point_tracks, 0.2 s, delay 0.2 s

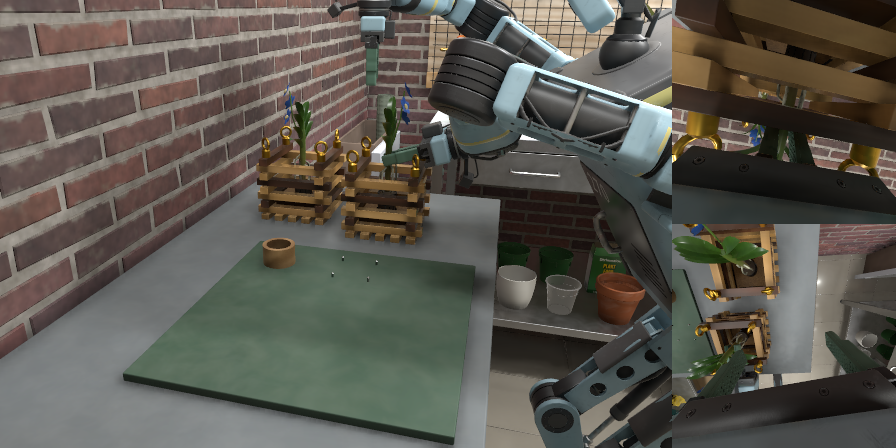R 78 -317 1209, 0 93 36, 10 -36 93, 110. L 106 -130 1117, -92 19 34, -26 35 -90, 14. Base. Camera 433, 0 -93 -36
0: (372.7, 15.5, 1.165)
1: (370.0, 79.0, 1.149)
2: (372.4, 71.7, 1.269)
10: (448.6, 142.9, 1.076)
11: (387.1, 159.6, 1.102)
12: (390.1, 155.3, 1.132)
base: (0.000, 0.000, 0.000)

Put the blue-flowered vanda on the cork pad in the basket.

0: (372.8, 15.4, 1.165)
1: (370.0, 78.9, 1.149)
2: (372.5, 71.6, 1.269)
10: (448.1, 149.3, 1.081)
11: (387.0, 165.6, 1.108)
12: (389.8, 161.5, 1.136)
